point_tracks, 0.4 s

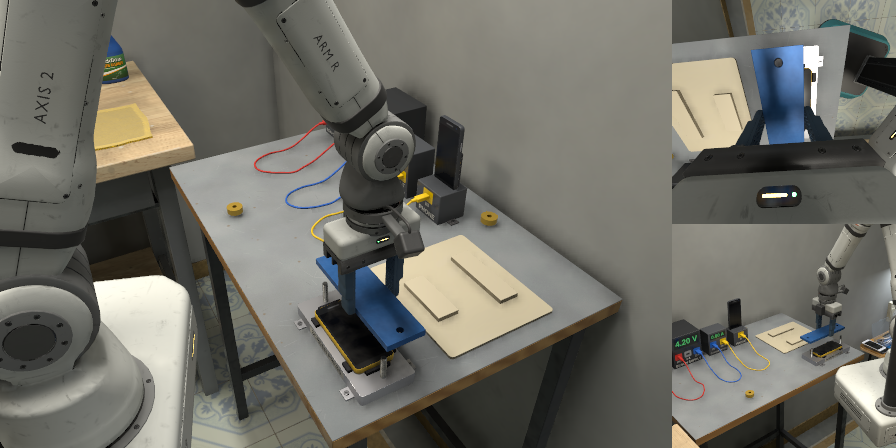R 45 92 737, 2 81 59, -88 29 -37, 56. Camera 598, -2 -81 -58
0: (371.4, 218.8, 0.667)
1: (394.0, 283.9, 0.751)
2: (344.5, 303.4, 0.723)

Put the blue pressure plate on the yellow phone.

0: (356.0, 237.1, 0.668)
1: (376.7, 301.5, 0.751)
2: (333.3, 318.8, 0.726)
